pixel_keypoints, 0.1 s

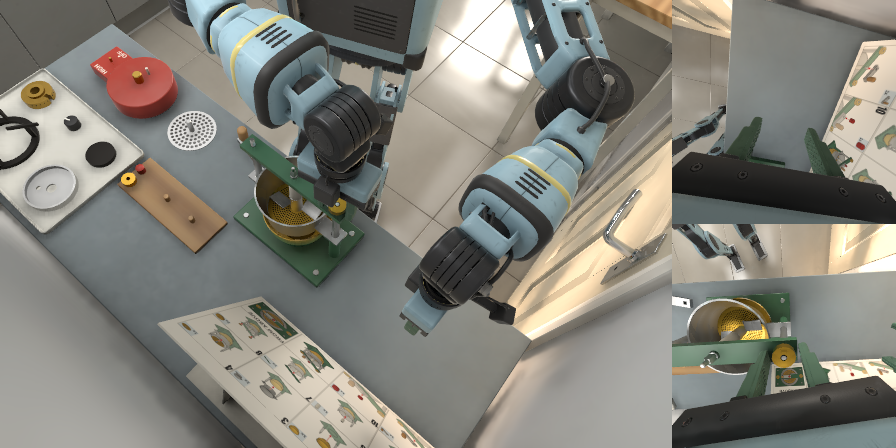R 2 -30 752, -3 44 90, 86 46 -20, 40. L 141 139 749, -2 43 90, -65 68 -34, 60. Base. Camera 884, 3 -43 -90

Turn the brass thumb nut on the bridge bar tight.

R503409500495466495505475505
